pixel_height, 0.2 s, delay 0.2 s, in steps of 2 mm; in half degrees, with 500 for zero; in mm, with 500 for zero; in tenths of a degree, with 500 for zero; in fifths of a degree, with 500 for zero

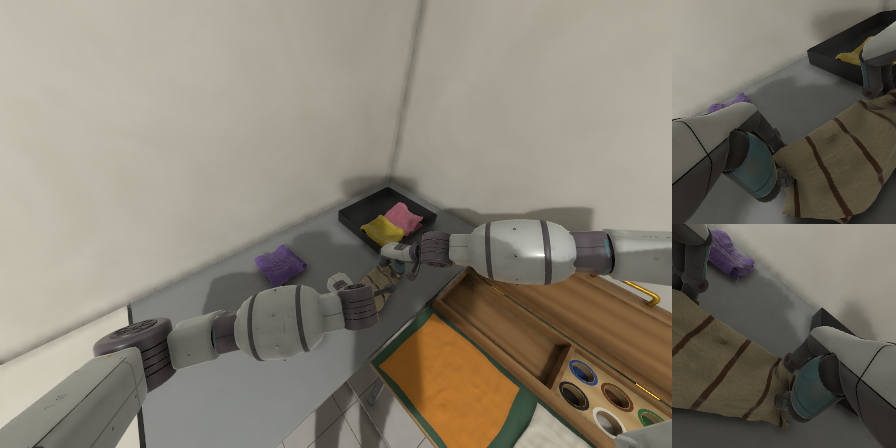R 199 681 496, 5 100 5, -61 -1 79, 0, tips 22 46 152, 35 62 154, 7 59 153. L 34 679 379, 14 98 11, 54 2 -84, 0, tips 20 -43 152, 30 -66 154, 7 -58 154. Base. Head -10 42. Camera 1514, 0 67 74, 100 0 0

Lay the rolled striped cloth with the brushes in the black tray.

R389268424500500500500t503525490i494484492m500492496 L346297424500500500500t504476491i499516493m500507496 B500500500 E500500
